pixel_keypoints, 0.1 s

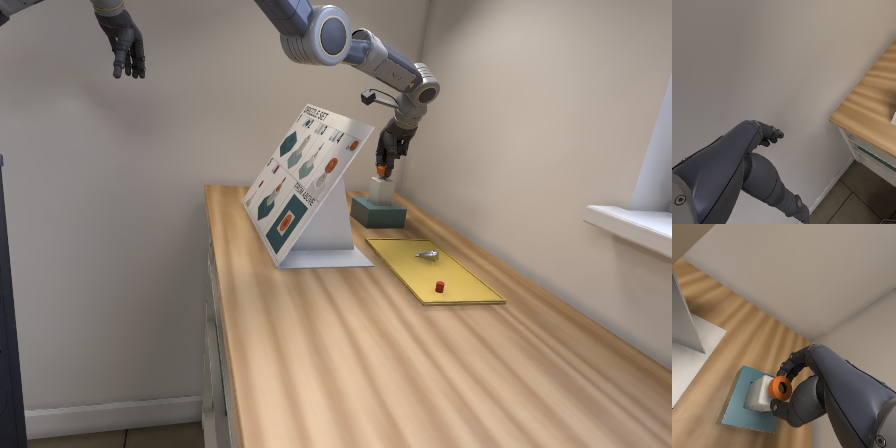R 121 -134 1157, -12 95 30, -14 -31 94, 29, tips 15 25 124, 23 69 125, 6 68 125, -10 42 57, -22 41 51. L -466 -340 1062, -11 95 30, -1 30 -95, 96, tips 15 12 123, 21 -106 124, 4 -106 125, -13 -107 122, -28 -104 102. Base. Camera 1184, 12 -95 -30

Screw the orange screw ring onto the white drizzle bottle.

R555344500549419506546415494t500502499i500499500m500499499r500500500l501500500 L293188500 B500500500
